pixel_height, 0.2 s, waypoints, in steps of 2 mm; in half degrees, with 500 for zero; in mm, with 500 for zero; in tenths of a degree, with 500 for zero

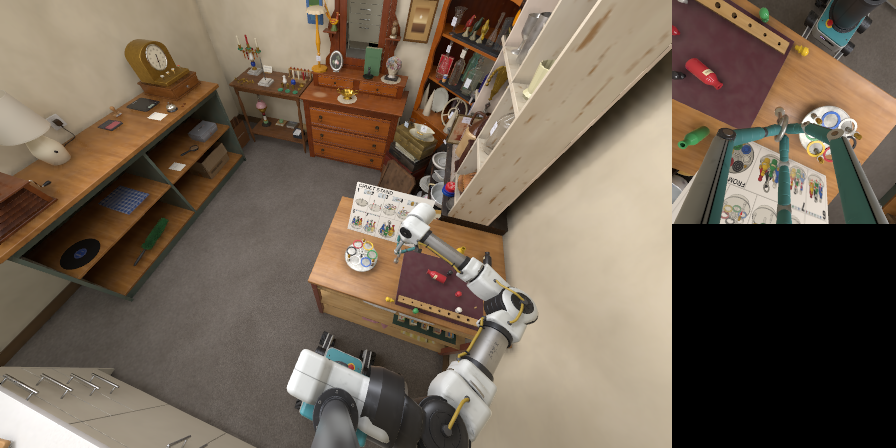R 294 953 473, -4 100 2, -94 -4 33, 6, tips 0 -10 199, 8 3 199, -9 6 201. Base. Camera 1971, 0 84 55, 100 1 0

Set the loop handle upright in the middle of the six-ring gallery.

R385244515501500502497t500503499i499498499m500499500 B500500500
